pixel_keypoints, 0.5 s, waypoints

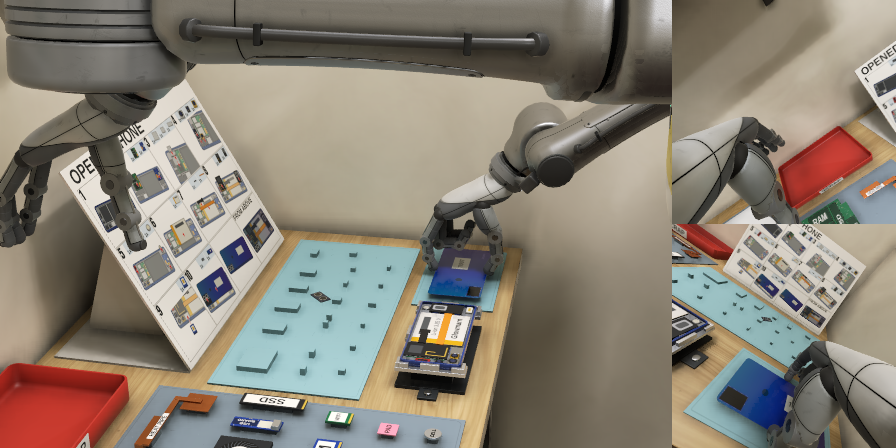R 185 62 1653, 1 94 35, -96 -9 26, 43, tips 12 10 131, 16 92 133, 6 47 80, -11 43 71. L -248 6 1079, 2 92 39, 97 7 -22, 104, tips 9 10 133, 25 -112 135, 6 -113 135, -11 -113 131. Base. Camera 736, -2 -92 -39

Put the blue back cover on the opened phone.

R626451501638567503608562500t501507495i500497499m500500499r500500500 L230331500 B500500500
